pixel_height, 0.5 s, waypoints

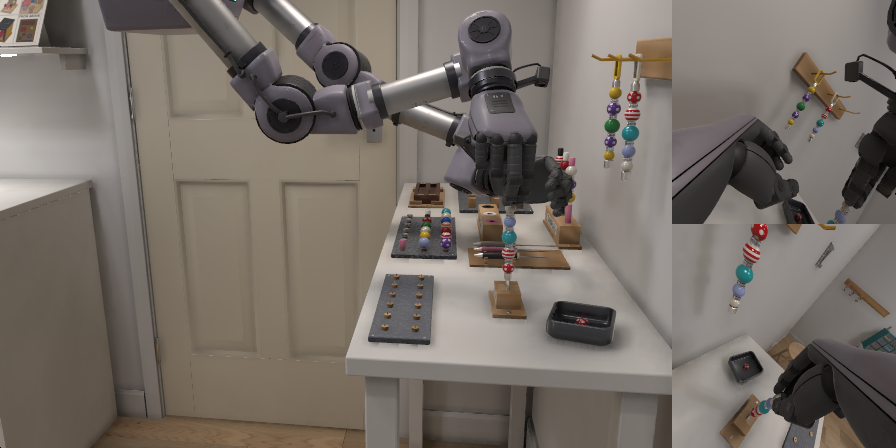R 231 179 821, 1 100 1, 3 1 -100, 4, tips 14 36 124, 21 54 125, 5 55 125, -12 43 56, -28 40 51. L 296 196 917, -17 19 -97, -93 29 22, 21, tips 15 -29 125, 22 -65 126, 5 -65 125, -12 -65 122, -32 -65 109. Base. Camera 338, -1 25 97, 100 2 0

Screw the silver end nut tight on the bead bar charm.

R512193160499500501503t500499500i500501500m500501500r500500500l500500500 L537190142500500500499t500499500i500501500m500500500r500500500l500500500 B500500500
